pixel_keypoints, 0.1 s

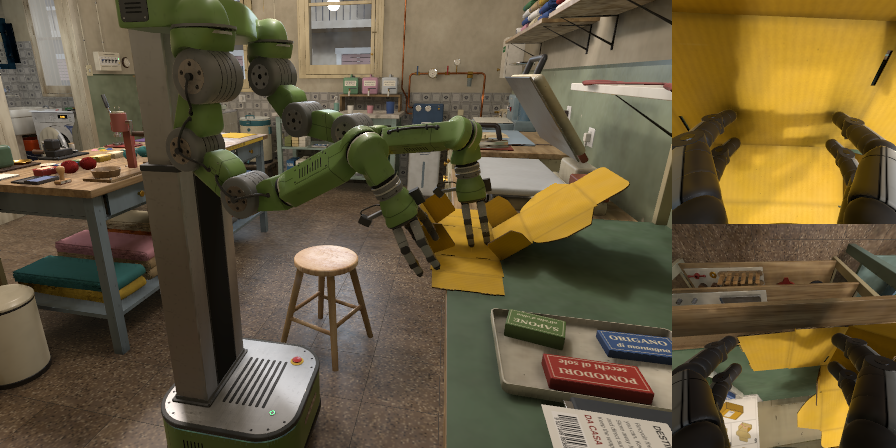R 190 58 887, 54 80 25, 20 -41 89, 106, tips 18 -60 146, 18 61 146, -18 61 146, -18 -61 147. L 362 21 1086, 23 94 25, 25 -31 92, 106, tips 19 61 146, 18 -61 147, -18 -61 146, -18 60 147. Base. Camera 1218, 0 -94 -33

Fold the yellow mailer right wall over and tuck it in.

R546483516582569513575525521i500501500m500500500r500500500 L631454505637509499639531513t500496501i500500501m500500500r500500500 B500500500
